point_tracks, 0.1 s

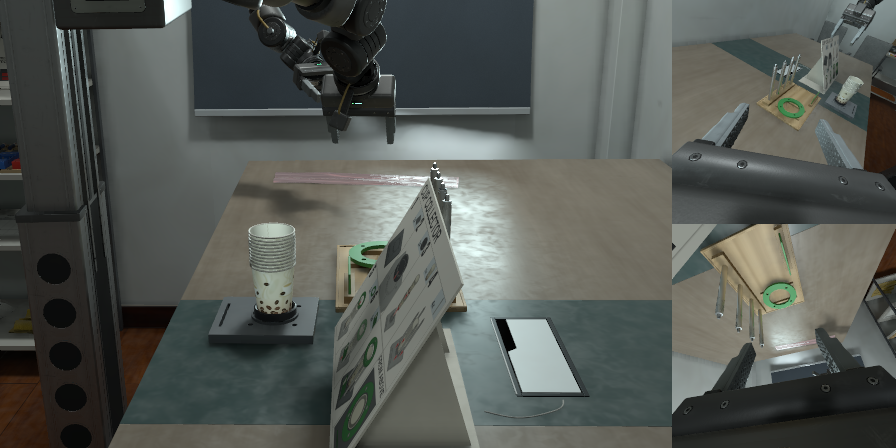R 44 -146 1362, 9 54 84, -99 -3 12, 79. L 1 -294 1890, 43 57 -70, -89 14 -44, 88. Base. Camera 625, -1 -94 -33
0: (356.7, 84.0, 1.261)
1: (392.1, 134.2, 1.355)
2: (331.8, 133.5, 1.368)
10: (313.3, 70.2, 1.974)
11: (313.9, 95.4, 1.866)
12: (356.1, 91.7, 1.913)
base: (0.000, 0.000, 0.000)

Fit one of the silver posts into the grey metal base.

0: (373.8, 82.0, 1.271)
1: (399.7, 134.6, 1.369)
2: (341.4, 135.8, 1.367)
10: (313.2, 70.2, 1.974)
11: (313.8, 95.4, 1.866)
12: (356.1, 91.7, 1.913)
